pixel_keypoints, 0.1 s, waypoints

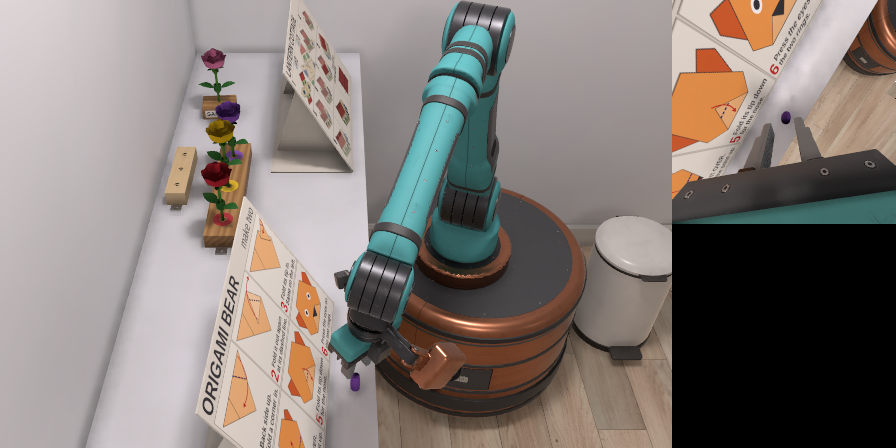R 34 231 1195, -12 64 76, 75 -44 49, 29. Base. Camera 1048, 0 -74 -67

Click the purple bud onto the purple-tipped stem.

R530648501508716502528695500 B500499500
